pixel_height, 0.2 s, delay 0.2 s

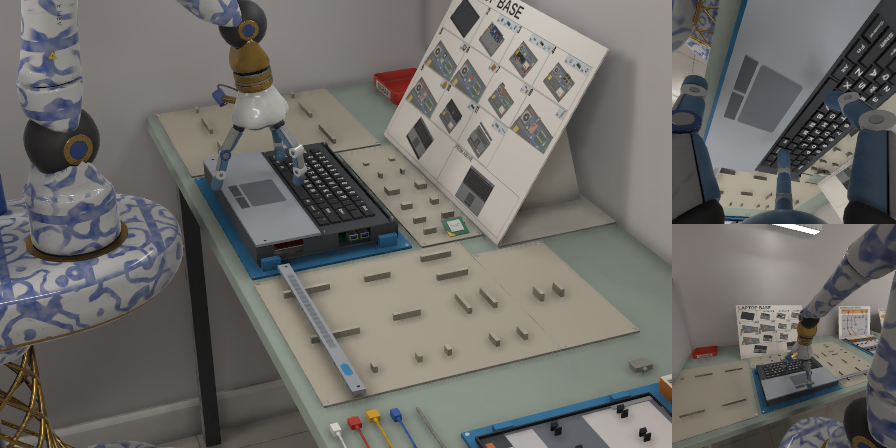R -130 763 1663, 11 99 3, 94 -12 33, 123, tips 0 -93 141, 50 29 147, -50 29 147. Base. Camera 832, -1 46 89, 100 3 0

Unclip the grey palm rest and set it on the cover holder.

R272180050500500500502t500498499i500500500m500500500 B500500500
